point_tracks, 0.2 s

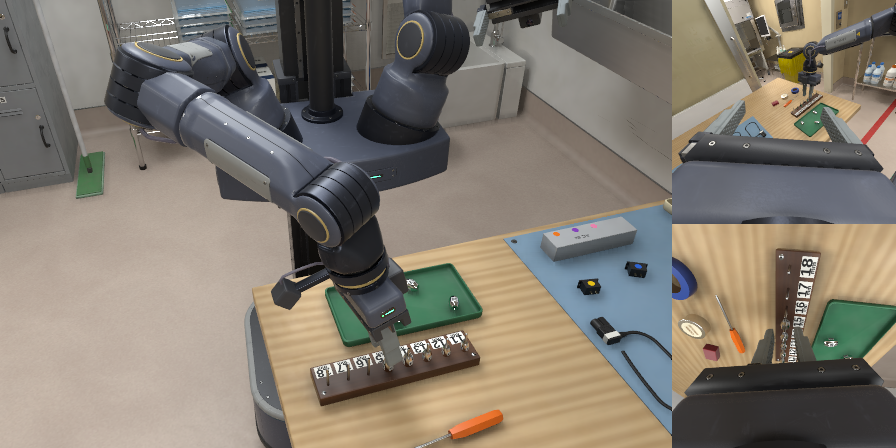R 61 152 735, 27 77 58, -41 -45 79, 28. L 271 -292 872, -30 72 -62, -86 8 51, 110. Camera 625, -2 -80 -60
0: (360.7, 275.2, 0.666)
1: (393.6, 356.5, 0.716)
2: (375.3, 332.8, 0.754)
10: (526.2, -12.3, 0.947)
11: (475.1, 36.5, 0.905)
12: (564.4, 14.7, 0.840)

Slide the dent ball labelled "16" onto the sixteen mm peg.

0: (374.2, 257.1, 0.671)
1: (400.0, 345.1, 0.714)
2: (377.8, 325.0, 0.752)
10: (526.2, -12.1, 0.947)
11: (475.1, 36.6, 0.905)
12: (564.4, 14.9, 0.839)
